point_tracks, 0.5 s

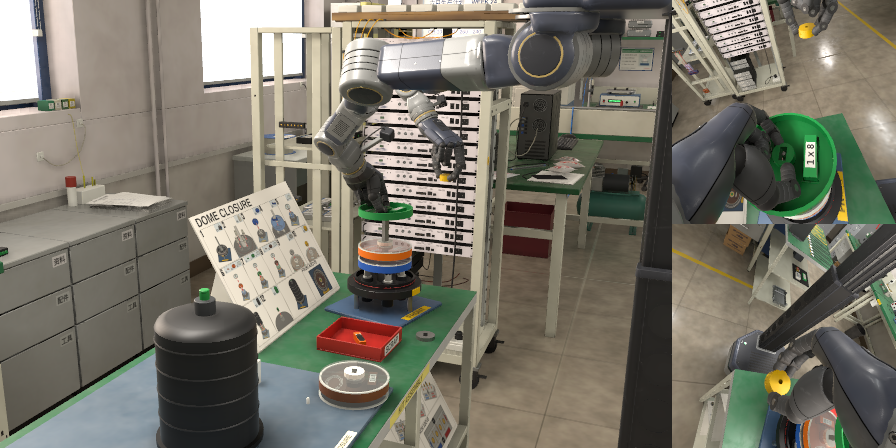R 273 -123 1787, 0 97 25, 71 18 -68, 24, tips 15 25 124, 24 64 125, 6 63 125, -10 43 56, -22 42 51. L 114 -24 1637, 39 91 13, -21 23 -95, 13, tips 18 -27 107, 17 -65 108, 6 -45 62, -10 -43 56, -22 -42 51. Base. Camera 611, 0 -97 -25
0: (447.7, 124.5, 1.757)
1: (438.5, 172.1, 1.801)
2: (453.0, 174.4, 1.772)
3: (0.015, 0.025, 0.124)
4: (0.024, 0.064, 0.125)
5: (0.006, 0.063, 0.125)
6: (-0.010, 0.043, 0.056)
7: (-0.022, 0.042, 0.051)
10: (365.0, 163.4, 1.621)
11: (384.2, 214.0, 1.622)
12: (386.3, 210.9, 1.653)
13: (0.018, -0.027, 0.107)
14: (0.017, -0.065, 0.108)
15: (0.006, -0.045, 0.062)
16: (-0.010, -0.043, 0.056)
17: (-0.022, -0.042, 0.051)
base: (0.000, 0.000, 0.000)

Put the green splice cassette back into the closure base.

0: (447.4, 124.6, 1.758)
1: (440.7, 172.6, 1.797)
2: (450.3, 174.1, 1.778)
3: (0.017, 0.042, 0.120)
4: (0.022, 0.053, 0.122)
5: (0.006, 0.058, 0.123)
6: (-0.011, 0.043, 0.056)
7: (-0.021, 0.042, 0.051)
10: (364.7, 169.1, 1.625)
11: (384.2, 218.9, 1.632)
12: (385.5, 216.9, 1.651)
13: (0.018, -0.035, 0.103)
14: (0.020, -0.055, 0.104)
16: (-0.011, -0.043, 0.056)
